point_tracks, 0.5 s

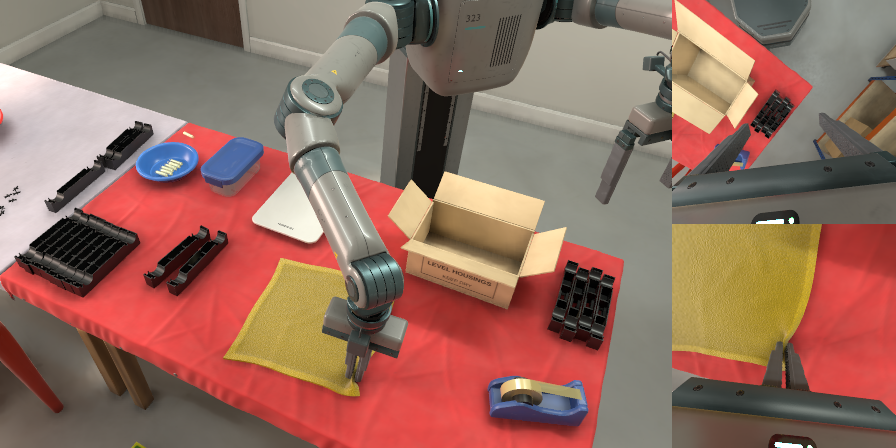R 35 265 999, -8 70 71, 94 29 -17, 6. L 530 -65 981, 0 72 70, 95 -22 23, 128. Camera 898, 0 -72 -69
0: (362.2, 333.0, 0.914)
1: (347.3, 368.0, 1.001)
2: (361.2, 372.9, 0.996)
10: (663.9, 129.1, 0.897)
11: (669.7, 177.7, 0.998)
12: (600.4, 194.6, 0.964)

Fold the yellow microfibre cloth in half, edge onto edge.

0: (348.2, 320.3, 0.901)
1: (338.2, 358.3, 0.987)
2: (352.7, 363.0, 0.981)
10: (663.4, 129.3, 0.897)
11: (669.3, 177.9, 0.997)
12: (600.0, 194.8, 0.964)
